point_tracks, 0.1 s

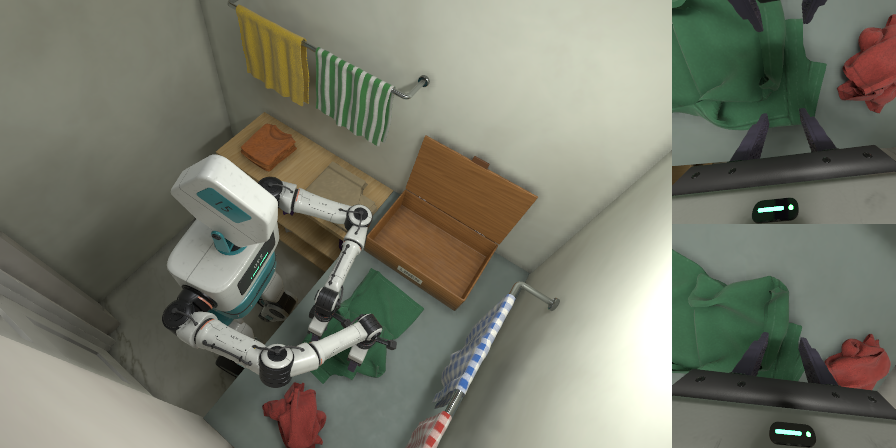R 67 466 1375, -12 63 76, -42 66 -62, 57. L -59 392 1413, -12 63 76, -42 66 -62, 58. Base. Camera 2303, 5 -51 -86
0: (360.4, 344.8, 1.283)
1: (358.9, 349.1, 1.399)
2: (350.0, 368.8, 1.351)
10: (321.6, 318.8, 1.321)
11: (313.2, 343.4, 1.389)
12: (323.1, 325.0, 1.437)
base: (0.000, 0.000, 0.000)

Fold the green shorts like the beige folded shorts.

0: (360.8, 344.4, 1.284)
1: (359.1, 348.8, 1.400)
2: (350.3, 368.4, 1.352)
10: (321.6, 318.6, 1.321)
11: (313.2, 343.3, 1.389)
12: (323.1, 325.0, 1.437)
base: (0.000, 0.000, -0.081)
